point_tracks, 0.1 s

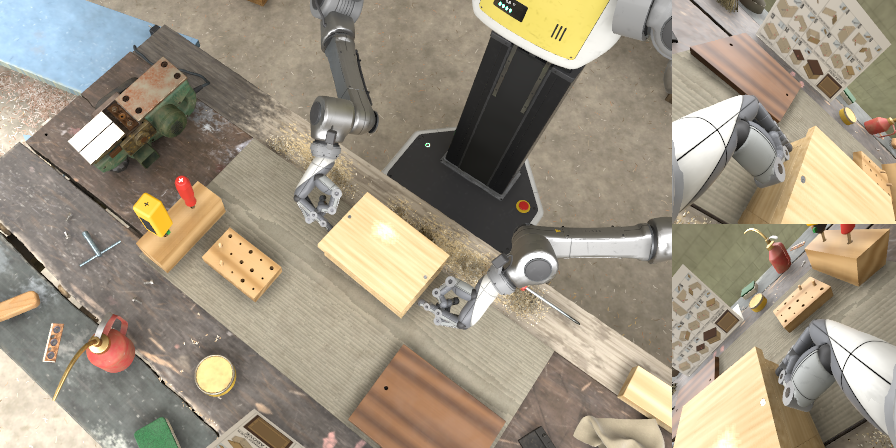R -15 3 1267, 46 89 8, -87 43 23, 0, tips 23 48 87, 19 52 135, 7 47 80, -11 43 71. L 181 159 1203, -87 -8 48, 9 -100 0, 0, tips 22 -48 87, 19 -52 135, 6 -47 81, -11 -43 72. Base. Camera 2055, 2 -40 -92
0: (302.3, 174.3, 1.257)
1: (332.2, 222.2, 1.265)
2: (324.1, 226.2, 1.270)
3: (0.023, 0.048, 0.087)
4: (0.019, 0.052, 0.135)
5: (0.007, 0.047, 0.080)
6: (-0.011, 0.043, 0.071)
10: (482.1, 309.9, 1.145)
11: (424.1, 296.2, 1.203)
12: (423.2, 306.0, 1.203)
13: (0.022, -0.048, 0.087)
14: (0.019, -0.052, 0.135)
15: (0.006, -0.047, 0.081)
16: (-0.011, -0.043, 0.072)
base: (0.000, 0.000, 0.000)

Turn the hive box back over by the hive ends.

0: (306.4, 177.2, 1.254)
1: (336.4, 225.2, 1.261)
2: (328.2, 229.2, 1.266)
4: (0.018, 0.052, 0.134)
5: (0.006, 0.047, 0.080)
10: (477.2, 305.6, 1.147)
11: (419.5, 292.0, 1.205)
12: (418.7, 301.8, 1.205)
13: (0.023, -0.048, 0.087)
14: (0.018, -0.051, 0.134)
15: (0.006, -0.047, 0.080)
